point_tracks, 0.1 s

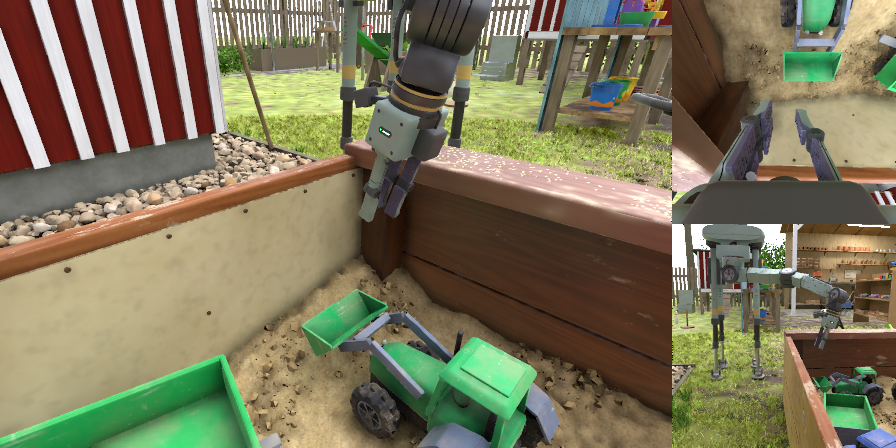R 60 -29 531, -21 75 63, -71 33 -63, 30. Camera 602, 0 -89 -46
0: (405.7, 125.5, 0.456)
1: (388.5, 197.7, 0.547)
2: (366.0, 208.1, 0.515)

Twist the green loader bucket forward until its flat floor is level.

0: (404.4, 140.1, 0.464)
1: (387.7, 209.0, 0.555)
2: (365.6, 219.8, 0.524)
